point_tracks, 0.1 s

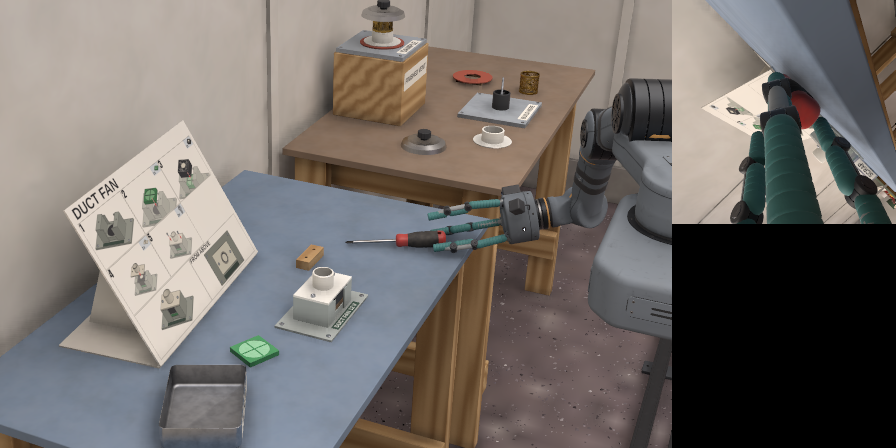R 205 16 2050, -98 17 8, 19 88 45, 58. Base. Camera 1792, 2 -89 -45
0: (495.2, 220.8, 2.040)
1: (433.4, 214.0, 2.032)
2: (439.0, 247.4, 2.067)
base: (0.000, 0.000, 0.000)

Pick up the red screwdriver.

0: (495.0, 222.7, 2.041)
1: (433.3, 216.0, 2.034)
2: (438.9, 249.3, 2.069)
